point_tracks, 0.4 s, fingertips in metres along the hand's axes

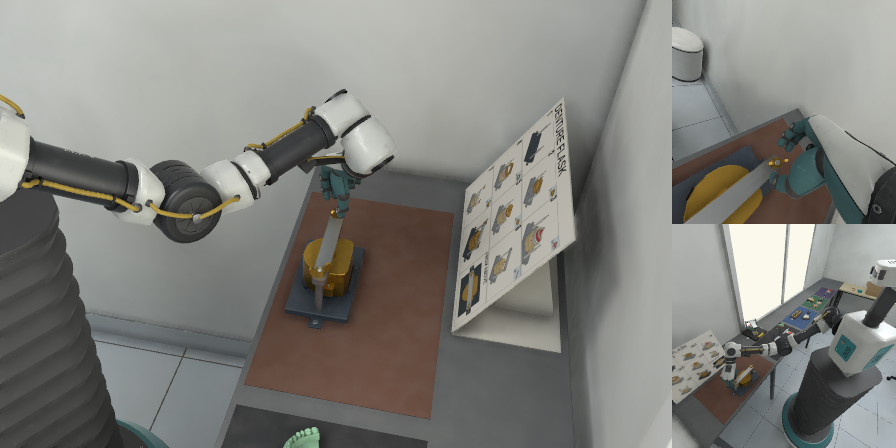R 0 -40 1350, -4 75 66, -31 -64 71, 40, tips 15 20 124, 24 75 126, 7 74 125, -10 40 66, -22 39 60. Base. Camera 999, 4 -75 -66
0: (337.7, 148.5, 1.271)
1: (340.2, 211.4, 1.329)
2: (330.1, 191.6, 1.371)
3 thumb: (0.015, 0.020, 0.124)
4 index: (0.024, 0.075, 0.126)
5 middle: (0.007, 0.074, 0.125)
6 ring: (-0.010, 0.040, 0.066)
7 little: (-0.022, 0.039, 0.060)
base: (0.000, 0.000, 0.000)

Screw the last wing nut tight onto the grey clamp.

0: (337.3, 149.1, 1.271)
1: (339.7, 211.0, 1.331)
2: (330.2, 193.0, 1.369)
3 thumb: (0.015, 0.026, 0.124)
4 index: (0.024, 0.069, 0.126)
5 middle: (0.007, 0.069, 0.125)
7 little: (-0.021, 0.039, 0.060)
